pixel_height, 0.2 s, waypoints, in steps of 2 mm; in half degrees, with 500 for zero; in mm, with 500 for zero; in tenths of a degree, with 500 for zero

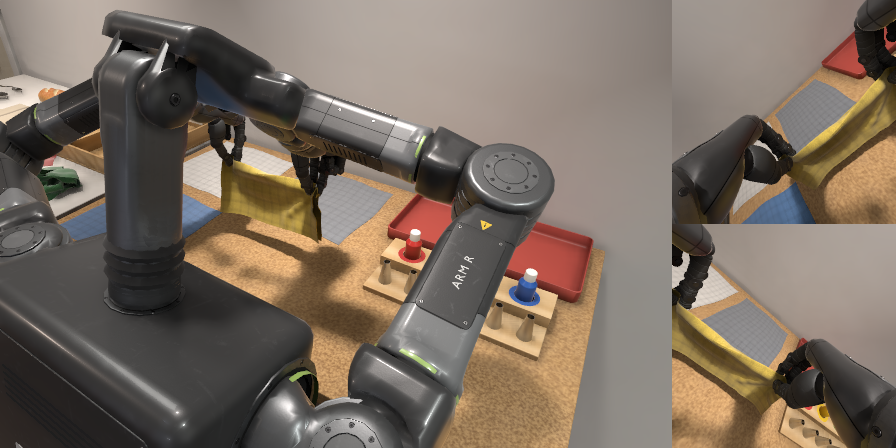R -28 411 717, 3 100 6, 44 -7 89, 0, tips 20 42 123, 23 56 126, 5 46 125, -10 43 56, -22 42 51. L -191 411 823, 4 100 5, -63 7 -78, 0, tips 15 -41 123, 25 -51 126, 6 -54 124, -10 -43 56, -22 -41 51. Base. Camera 1380, 2 56 83, 100 -3 0

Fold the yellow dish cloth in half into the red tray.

R319180487501500499500t497509497i499493498m500495497r500500500l501499500 L237152487502500499500t501490496i496511496m500504498r500500500l501501500 B500500500
